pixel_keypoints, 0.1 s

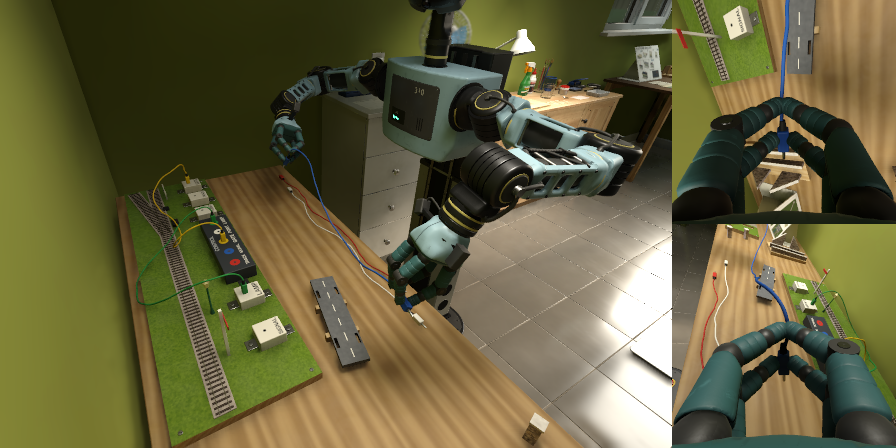R -134 -198 1017, 14 82 -56, -87 -16 -46, 0, tips 19 -3 130, 19 6 131, -19 10 131, -19 -11 131. L 106 105 567, -47 77 43, 85 27 46, 0, tips 19 3 131, 19 -6 132, -19 -11 130, -19 10 131. Base. Camera 605, 3 -84 -55

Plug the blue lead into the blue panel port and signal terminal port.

R441361506436394483430390489t500530478i500458462m500457464r500543465 L601524504541592494534587486t500469476i500544459m500542466r500458465
